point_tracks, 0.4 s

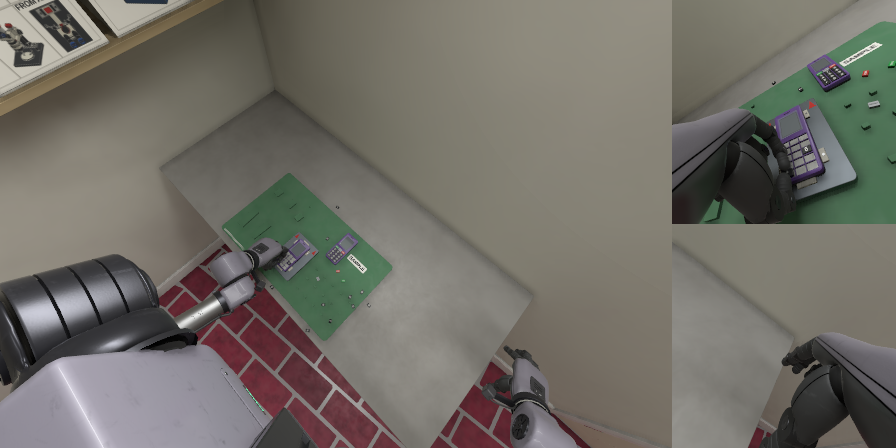R 416 371 667, 0 38 92, 70 -66 27, 96, tips 15 -12 123, 26 105 124, 5 106 125, -16 106 122, -40 102 103. L -194 122 876, 4 41 91, -57 76 -32, 0, tips 15 -37 109, 22 -55 110, 5 -45 64, -12 -42 58, -28 -39 52. Base. Head 45 68. Camera 889, 0 -38 -92
0: (531.3, 376.6, 0.556)
1: (486.2, 388.2, 0.651)
2: (510.5, 351.1, 0.683)
3: (0.015, -0.012, 0.123)
4: (0.026, 0.105, 0.124)
5: (0.005, 0.106, 0.125)
6: (-0.016, 0.106, 0.122)
7: (-0.040, 0.102, 0.103)
10: (266.9, 248.0, 0.767)
11: (275.1, 262.1, 0.873)
12: (278.9, 257.2, 0.880)
13: (0.015, -0.037, 0.109)
14: (0.022, -0.055, 0.110)
15: (0.005, -0.045, 0.064)
16: (-0.012, -0.042, 0.058)
17: (-0.028, -0.039, 0.052)
base: (0.000, 0.000, 0.000)
head: (0.777, 1.181)

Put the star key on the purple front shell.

0: (531.2, 376.5, 0.556)
1: (486.1, 388.1, 0.651)
2: (510.4, 351.0, 0.683)
10: (267.2, 248.1, 0.769)
11: (275.2, 262.1, 0.876)
12: (279.0, 257.3, 0.882)
13: (0.015, -0.041, 0.107)
14: (0.022, -0.050, 0.107)
16: (-0.012, -0.043, 0.058)
17: (-0.027, -0.039, 0.052)
